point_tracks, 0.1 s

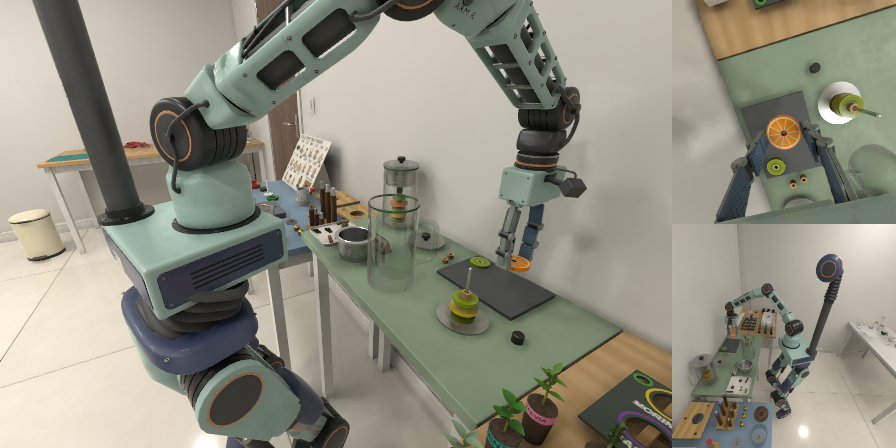R 368 63 613, 5 92 40, -90 22 -39, 56. Base. Camera 1205, -3 -91 -40
0: (526.9, 198.4, 0.565)
1: (526.8, 249.3, 0.628)
2: (502.0, 258.8, 0.599)
base: (0.000, 0.000, 0.000)

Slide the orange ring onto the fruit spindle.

0: (508.8, 189.8, 0.549)
1: (510.0, 243.0, 0.612)
2: (483.7, 252.2, 0.583)
